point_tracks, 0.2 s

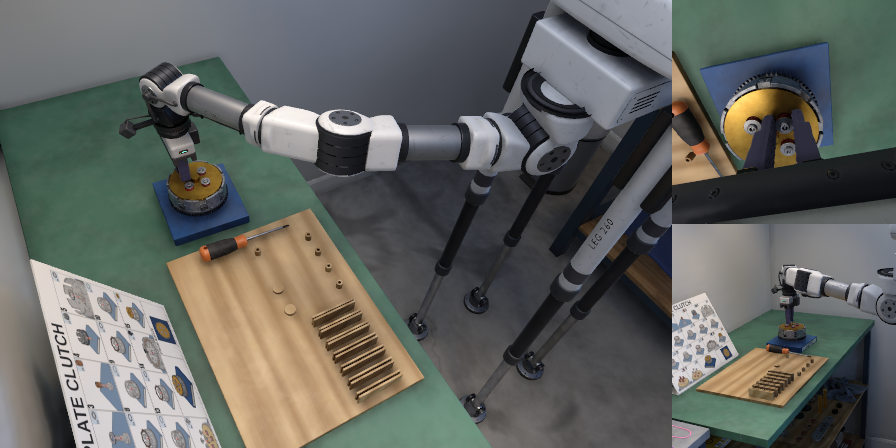R -330 -114 1119, -7 62 78, -48 -71 52, 19. Base. Camera 933, 7 -62 -78
0: (172.1, 127.7, 1.026)
1: (184.9, 176.2, 1.109)
2: (178.9, 164.3, 1.130)
base: (0.000, 0.000, 0.000)

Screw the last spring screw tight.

0: (171.5, 127.3, 1.026)
1: (181.1, 173.1, 1.114)
2: (181.4, 166.4, 1.126)
